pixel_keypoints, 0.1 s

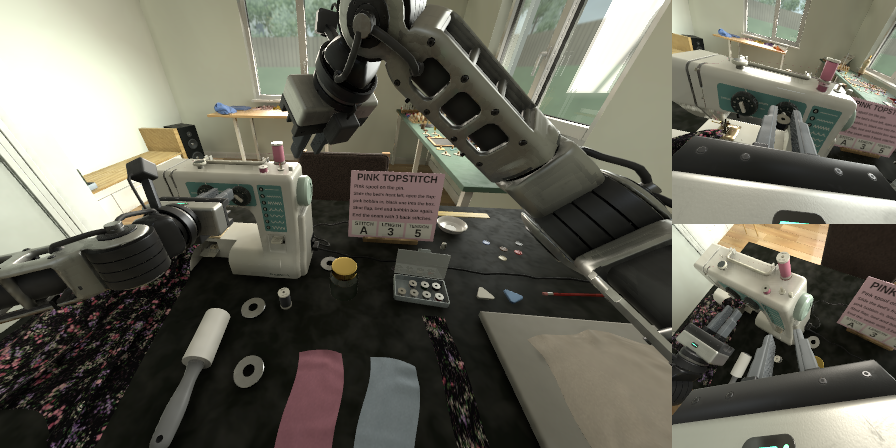R -47 -126 369, -41 27 87, 81 -34 49, 27. L -230 -58 448, 4 -46 89, 100 3 -3, 19. Base. Head 6 34. Camera 478, 0 -83 -57

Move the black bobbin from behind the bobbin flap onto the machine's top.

R501299500 L357458490401427493386426492 B500500500 E500500
